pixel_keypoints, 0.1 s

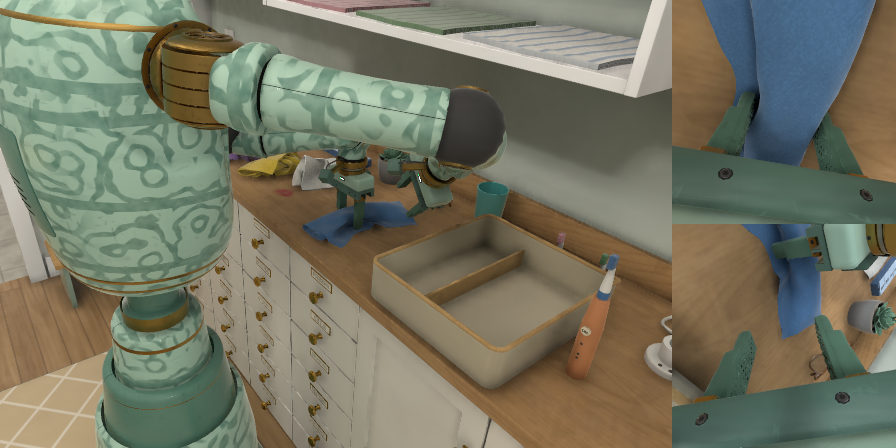R 148 -53 1070, -28 33 90, -26 -93 26, 55. L 32 -12 1214, -2 88 47, -58 -39 72, 52. Base. Camera 600, 3 -87 -49

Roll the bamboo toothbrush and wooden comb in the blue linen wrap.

R597424500 L514420500505483498521500503 B500500500
